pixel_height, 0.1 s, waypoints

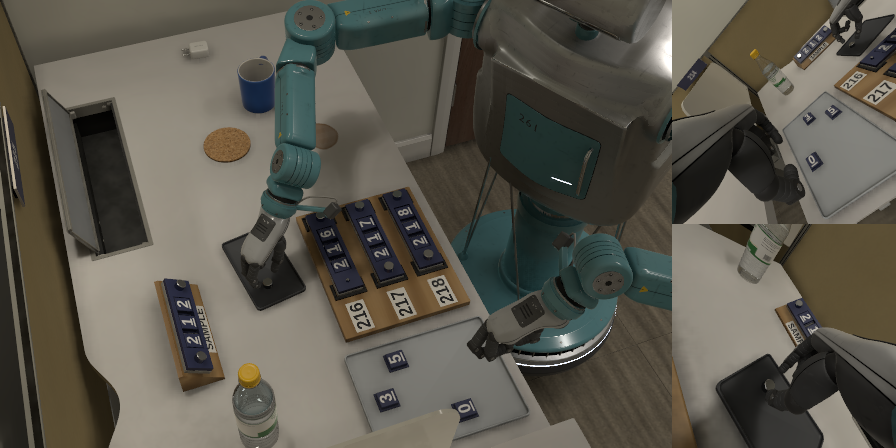R -125 1189 813, 0 100 0, -66 0 -75, 17, tips 15 25 124, 15 70 125, 6 43 74. L 256 1069 592, 0 100 0, 95 0 33, 22, tips 16 -21 107, 16 -73 108, 7 -44 74. Base. Camera 1228, 0 79 62, 100 0 0

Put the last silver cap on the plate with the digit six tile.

R266276029500500500497t501501500i500497499m500500500 L501349158500500500501t500500500i500501500m500500499 B500500501
